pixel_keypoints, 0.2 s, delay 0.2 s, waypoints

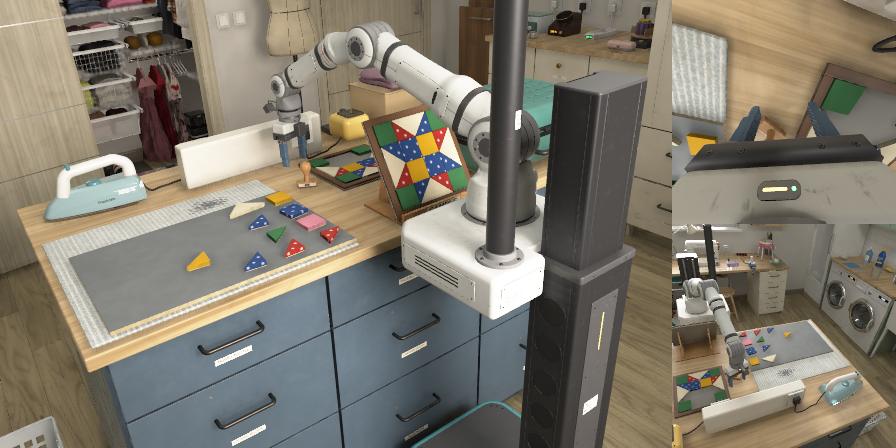R -124 -196 1818, 8 89 44, 59 -40 70, 68. Base. Camera 683, -8 -89 -45

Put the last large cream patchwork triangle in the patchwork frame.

R440353473439421470451405478 B500500500
